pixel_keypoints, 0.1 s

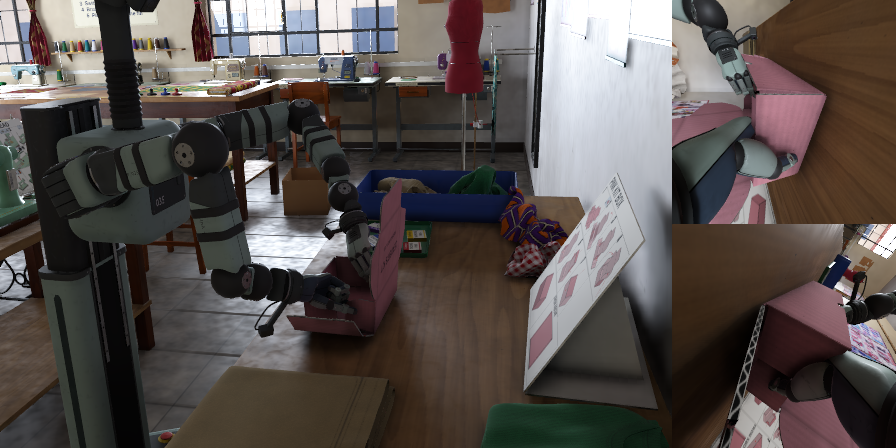R 31 161 1278, 89 43 -14, 29 -30 91, 0, tips 13 35 104, 14 44 105, 5 38 53, -9 37 47. L 85 115 1473, 57 81 12, 23 -30 93, 4, tips 14 -38 103, 17 -55 104, 3 -56 104, -10 -57 102. Base. Camera 577, -4 -95 -29

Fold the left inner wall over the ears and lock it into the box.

R460589501514633499518624503t503530483i507469480m500499501r500500500 L501520499537578498535583502t506476486i500509497m500506498r500505498
